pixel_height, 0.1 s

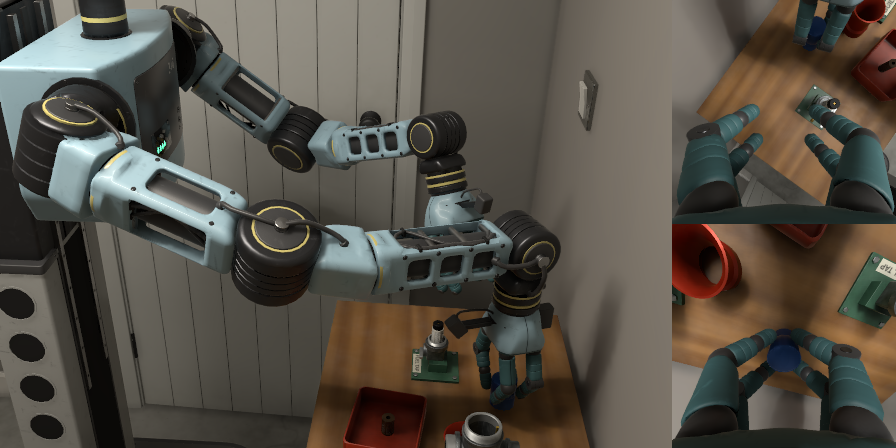R 227 669 768, 0 100 0, -24 0 97, 14, tips 19 -15 131, 19 15 131, -19 14 130, -19 -13 130. L 196 602 931, 21 89 -40, -88 0 -47, 50, tips 19 33 131, 19 -33 131, -19 -32 131, -19 32 131. Base. Camera 720, 0 48 88, 100 0 0

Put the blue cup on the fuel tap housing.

R488358078500481500486t500505499i500491496m500493498r500507497 L492269110500500500499t500500500i500500500m500499500r500501500 B500500500
